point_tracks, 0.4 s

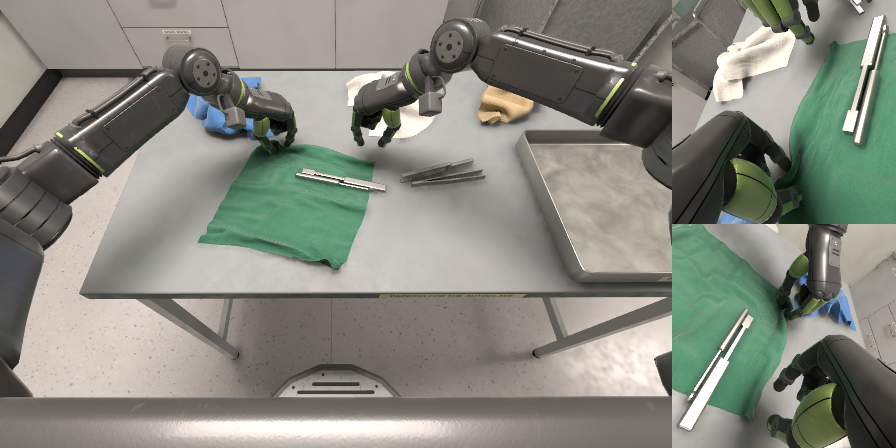R 68 -161 626, 0 52 86, -95 -27 16, 13, tips 12 27 124, 20 66 127, 6 44 73, -10 41 64, -22 39 59. L -117 -163 673, 0 53 85, -85 45 -28, 8, tips 15 -30 124, 16 -63 125, 7 -44 70, -10 -40 63, -21 -39 57. Base. Head 0 58. Camera 1326, 0 -53 -85
0: (377.5, 84.0, 0.523)
1: (378.6, 141.0, 0.623)
2: (362.0, 137.1, 0.628)
3: (0.012, 0.027, 0.124)
4: (0.020, 0.066, 0.127)
5: (0.006, 0.044, 0.073)
6: (-0.010, 0.041, 0.064)
7: (-0.022, 0.039, 0.059)
10: (268.2, 94.2, 0.571)
11: (272.5, 147.0, 0.669)
12: (284.6, 141.7, 0.677)
13: (0.015, -0.030, 0.124)
14: (0.016, -0.063, 0.125)
15: (0.007, -0.044, 0.070)
16: (-0.010, -0.040, 0.063)
17: (-0.021, -0.039, 0.057)
base: (0.000, 0.000, 0.000)
head: (-0.002, 1.013)

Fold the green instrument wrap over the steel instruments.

0: (380.1, 82.7, 0.520)
1: (382.3, 140.6, 0.620)
2: (362.7, 136.0, 0.626)
3: (0.013, 0.023, 0.124)
4: (0.017, 0.070, 0.126)
5: (0.006, 0.044, 0.074)
6: (-0.010, 0.040, 0.065)
7: (-0.021, 0.039, 0.060)
10: (267.4, 94.2, 0.571)
11: (270.0, 147.7, 0.668)
12: (285.5, 141.0, 0.678)
13: (0.015, -0.025, 0.124)
14: (0.015, -0.069, 0.125)
15: (0.007, -0.044, 0.074)
16: (-0.010, -0.040, 0.066)
17: (-0.021, -0.039, 0.059)
